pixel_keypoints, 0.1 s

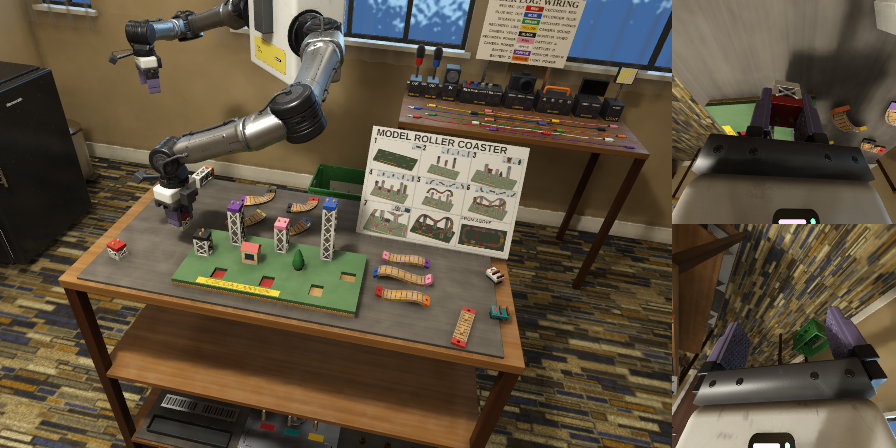R -653 -489 1595, -6 81 58, -56 -51 65, 94. L -397 -18 1159, -6 81 58, 45 -50 74, 29. Base. Camera 782, 6 -81 -58

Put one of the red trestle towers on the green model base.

R308239500 L342415460352477452346481473 B500500500
